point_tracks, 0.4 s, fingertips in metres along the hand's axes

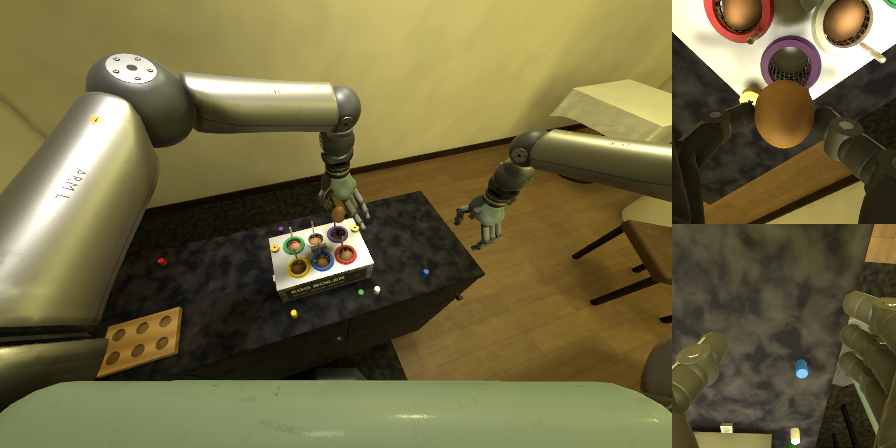R 429 27 721, 2 62 78, 42 71 -57, 77, tips 0 -49 145, 23 47 147, 0 46 147, -23 47 146. L 8 -36 663, 3 63 78, -89 -34 31, 36, tips 0 28 145, 23 -88 141, 0 -26 147, -23 -81 144. Base. Head 0 52. Camera 1613, 0 -62 -79
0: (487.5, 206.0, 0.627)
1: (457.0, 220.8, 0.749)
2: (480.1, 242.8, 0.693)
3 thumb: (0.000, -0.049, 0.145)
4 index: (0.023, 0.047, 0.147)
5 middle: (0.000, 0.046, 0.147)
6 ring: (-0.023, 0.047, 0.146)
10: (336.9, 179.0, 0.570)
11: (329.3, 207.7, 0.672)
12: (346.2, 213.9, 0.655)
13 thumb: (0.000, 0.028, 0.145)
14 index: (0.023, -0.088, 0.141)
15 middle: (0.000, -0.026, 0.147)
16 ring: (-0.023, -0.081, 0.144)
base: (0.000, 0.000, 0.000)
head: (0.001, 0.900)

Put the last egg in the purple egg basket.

0: (487.3, 206.0, 0.626)
1: (456.9, 220.6, 0.748)
2: (480.1, 242.8, 0.693)
5 middle: (0.000, 0.047, 0.147)
6 ring: (-0.023, 0.047, 0.147)
10: (336.7, 185.7, 0.593)
11: (331.5, 213.3, 0.693)
12: (343.5, 217.7, 0.680)
13 thumb: (0.000, 0.019, 0.143)
14 index: (0.023, -0.090, 0.140)
15 middle: (0.000, -0.012, 0.142)
head: (-0.001, 0.900)
